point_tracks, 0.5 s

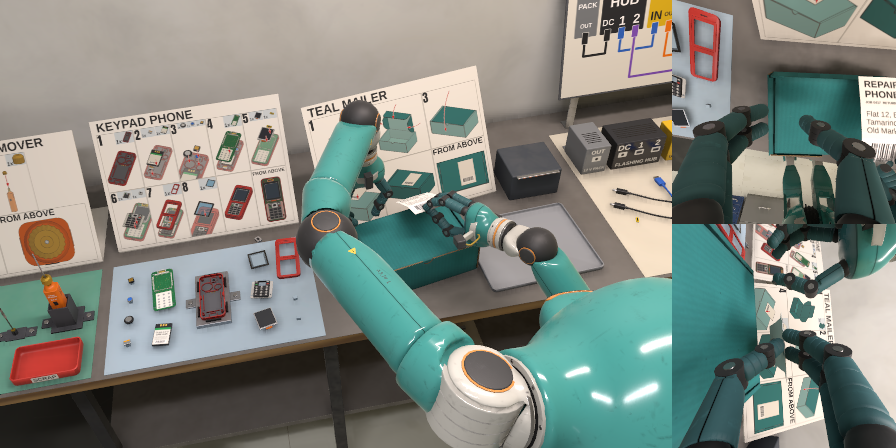R 198 -31 1371, -71 -31 63, -11 -84 -53, 0, tips 0 -8 146, 12 6 147, -12 6 148. L 57 -22 1385, 6 71 71, 94 -27 20, 34, tips 0 26 146, 12 -25 147, -12 -25 146. Base. Camera 1096, -6 -72 -69
0: (482.4, 226.2, 1.295)
1: (432.5, 211.9, 1.376)
2: (432.2, 203.5, 1.365)
3: (0.000, -0.008, 0.146)
4: (0.012, 0.006, 0.147)
5: (-0.012, 0.006, 0.148)
10: (361.0, 167.6, 1.300)
11: (374.9, 208.8, 1.390)
12: (350.5, 215.8, 1.379)
13: (0.000, 0.026, 0.146)
14: (0.012, -0.025, 0.147)
15: (-0.012, -0.025, 0.146)
base: (0.000, 0.000, 0.000)

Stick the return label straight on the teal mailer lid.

0: (467.9, 237.6, 1.283)
1: (418.2, 222.6, 1.364)
2: (417.8, 214.3, 1.353)
3: (0.000, -0.003, 0.144)
4: (0.012, 0.003, 0.146)
5: (-0.012, 0.002, 0.146)
10: (361.1, 167.5, 1.300)
11: (375.0, 208.7, 1.390)
12: (350.6, 215.7, 1.379)
